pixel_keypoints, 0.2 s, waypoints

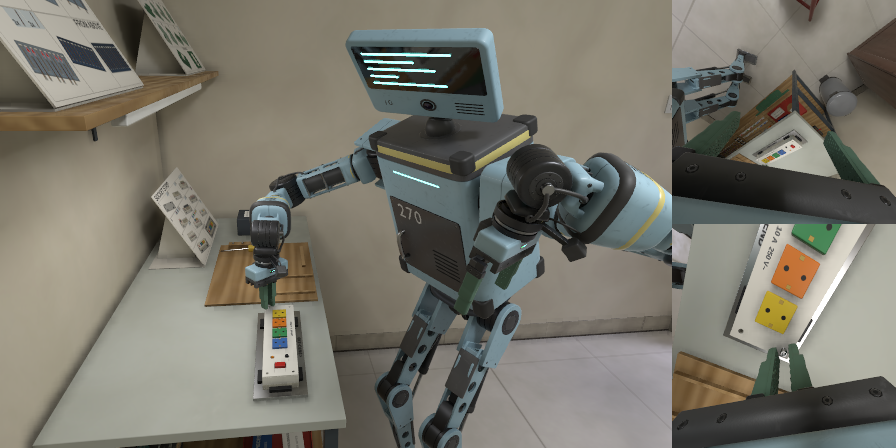R -189 219 1262, -2 94 35, -68 24 -69, 14. L 236 109 723, -18 84 51, -74 23 -63, 110. Base. Camera 715, 2 -94 -35

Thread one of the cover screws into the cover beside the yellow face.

R430557500434611503429620497 L674507500 B500500500
